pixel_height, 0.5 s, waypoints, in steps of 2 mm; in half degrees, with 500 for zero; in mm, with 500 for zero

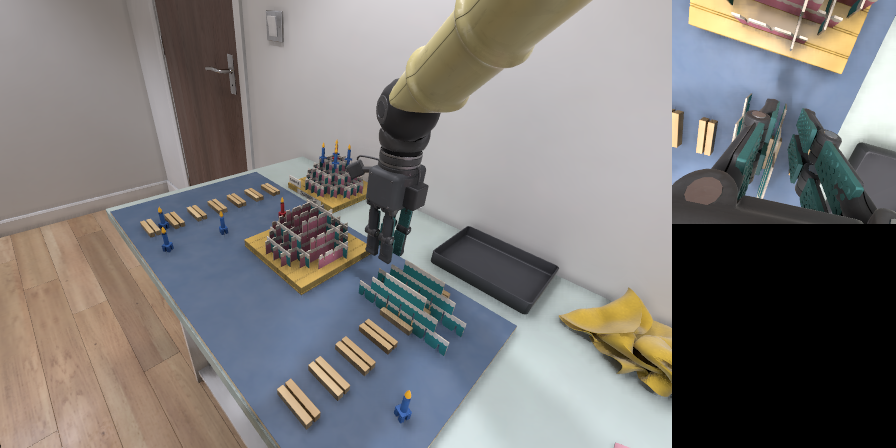R 106 333 470, 0 100 -1, 72 1 69, 22. Camera 1229, 3 53 85, 100 -6 0

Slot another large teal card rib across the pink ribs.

R382260430
